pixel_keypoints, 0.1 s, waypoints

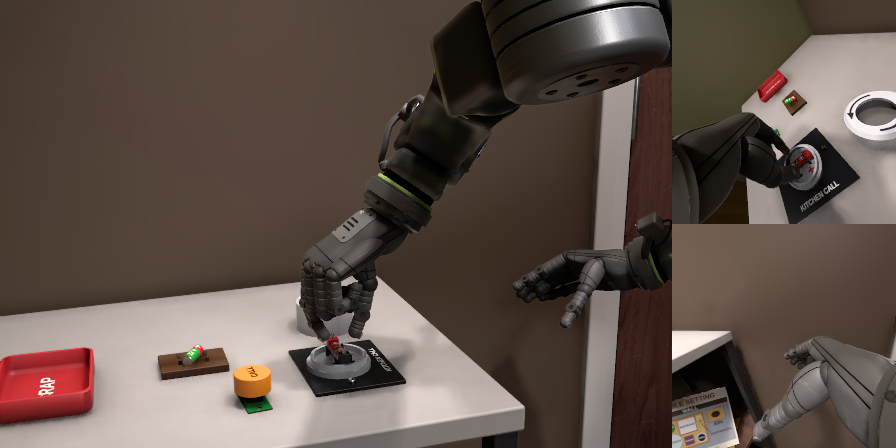R 258 98 1081, -75 65 -6, -37 -34 86, 81, tips 13 -10 103, 18 89 104, 3 90 105, -11 90 102, -24 88 86. L 3 97 814, 2 97 26, 96 -9 27, 9, tips 13 -24 105, 13 -54 105, 5 -36 62, -8 -33 56, -18 -33 51. Base. Camera 1207, -2 -97 -26

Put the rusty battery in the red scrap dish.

R775522500729642500683591500 L502498509514680507489683508t500500500i500500500m500500500r500500500l500500500 B500500500
